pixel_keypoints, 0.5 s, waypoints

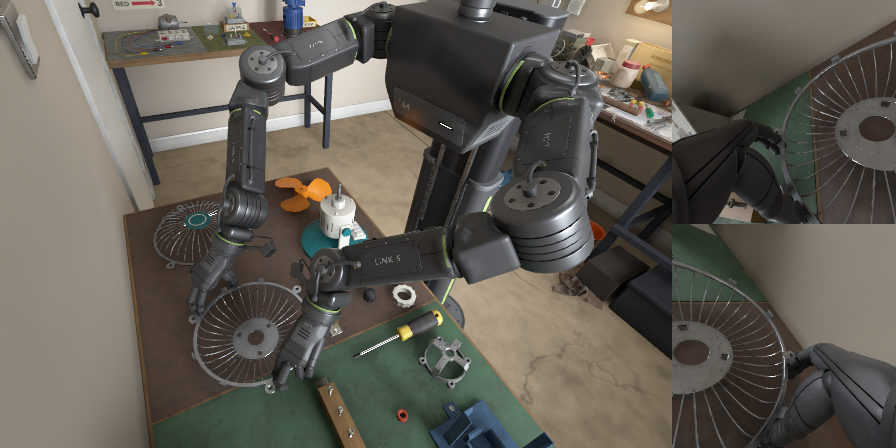R -238 152 723, -6 73 68, -69 47 -55, 67, tips 9 0 104, 18 80 105, 5 78 105, -8 34 56, -17 33 50. L -72 249 634, -6 73 68, 54 -55 64, 66, tips 8 0 104, 18 -79 105, 5 -79 105, -8 -33 55, -18 -33 50. Base. Camera 651, 6 -73 -68

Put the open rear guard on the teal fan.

R366521437389576431367596459t505531498i501485501m500486499r500500497l500500498 L456621430471656439441711440t511500501i504502501m500500500r500500500l500500500 B500500500
